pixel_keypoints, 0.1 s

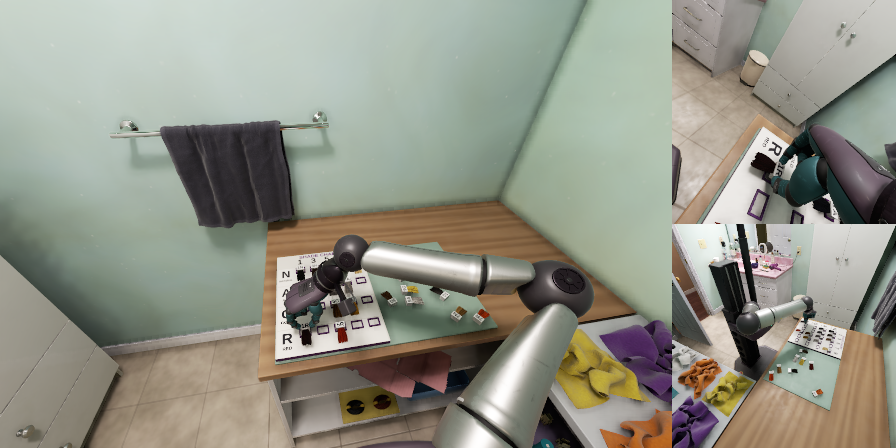R -77 245 636, 0 80 60, -99 10 -12, 10, tips 15 29 124, 15 62 125, 6 45 62, -10 43 56, -22 42 51. Base. Camera 639, 0 -80 -61

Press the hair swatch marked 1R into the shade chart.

R464603505472648504464650506t501514496i502486495m500500500r500500500l500500500
